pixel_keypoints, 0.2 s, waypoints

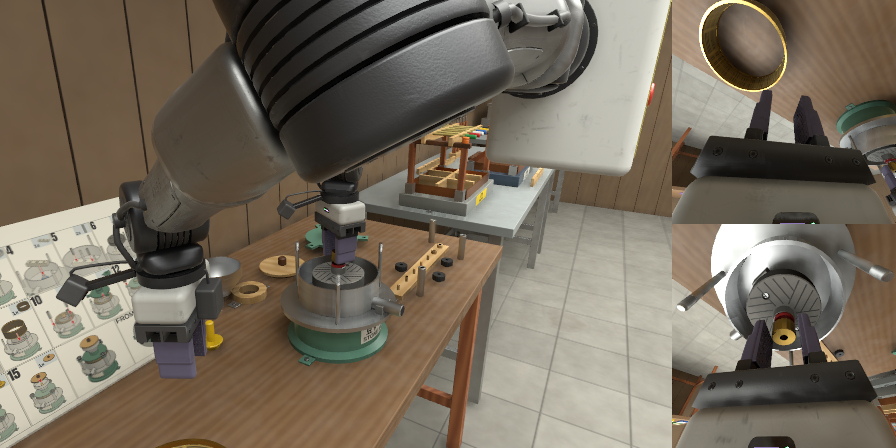R 5 52 832, -1 94 34, -52 -30 80, 34. L -175 152 509, 0 94 33, 1 -33 94, 30. Base. Camera 505, 1 -94 -34

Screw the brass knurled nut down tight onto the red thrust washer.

R503448500505542518498537483 L335553499355676499340716499 B500500500
